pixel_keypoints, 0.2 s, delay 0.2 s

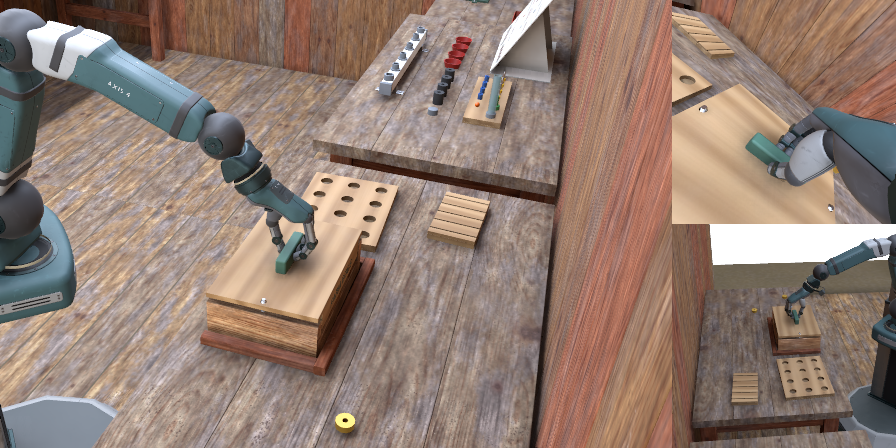R -78 42 1307, -4 82 57, 96 19 -22, 15, tips 16 31 124, 21 60 126, 4 61 125. Base. Camera 858, 6 -84 -54

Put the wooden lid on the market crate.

R455455504449539502460543505t502517495i499489496m500495498
